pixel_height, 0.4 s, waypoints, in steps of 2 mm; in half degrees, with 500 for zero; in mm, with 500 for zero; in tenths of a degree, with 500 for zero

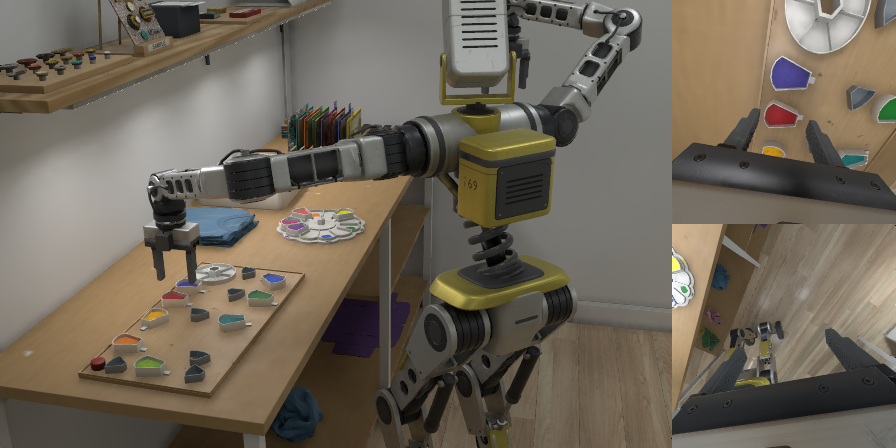R 425 434 2085, 0 100 0, 88 0 47, 110. L -365 737 1613, 0 100 0, 95 0 -30, 65. Base. Camera 1588, -1 36 93, 100 2 0

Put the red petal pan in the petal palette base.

R503086577 L172283419500498501500 B500500500
